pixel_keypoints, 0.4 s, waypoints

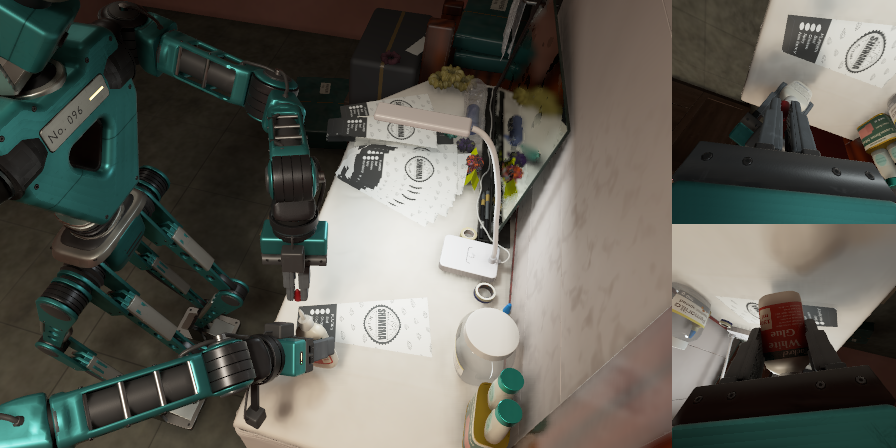R -39 204 805, 49 8 87, -87 4 49, 50. L -61 105 765, -1 80 60, 100 2 -1, 11. Camera 1588, 0 -62 -78

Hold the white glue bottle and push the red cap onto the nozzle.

R416691523476685522451654514 L455530477465619479453619479
